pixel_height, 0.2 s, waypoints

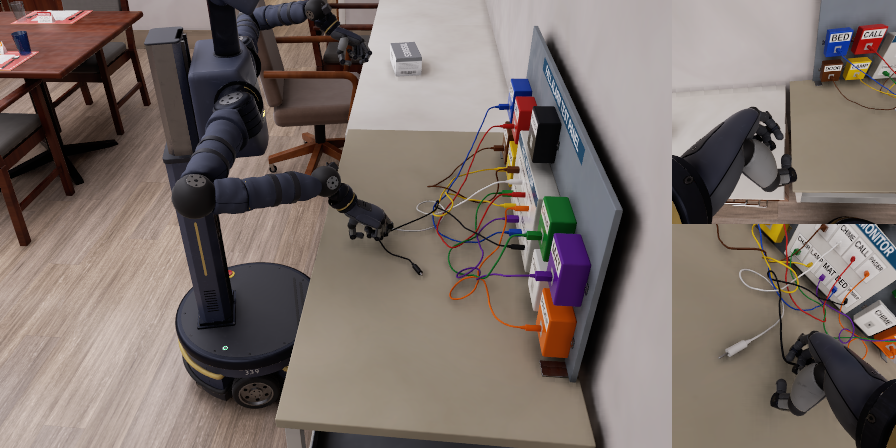R 50 925 1261, 0 100 5, 100 0 4, 18, tips 17 25 106, 17 73 107, 6 43 74, -10 40 66, -21 39 59. L 37 716 1932, 10 87 -49, -98 0 -19, 13, tips 17 -27 107, 17 -67 107, 6 -43 74, -10 -40 66, -21 -39 59. Base. Camera 941, -2 57 82, 100 4 0

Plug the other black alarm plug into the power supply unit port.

R369234029500500500502t499498500i500499500m500500499r500500500l500500500 L355065224500500500499t500500500i500500500m500500500l500501499 B500500500
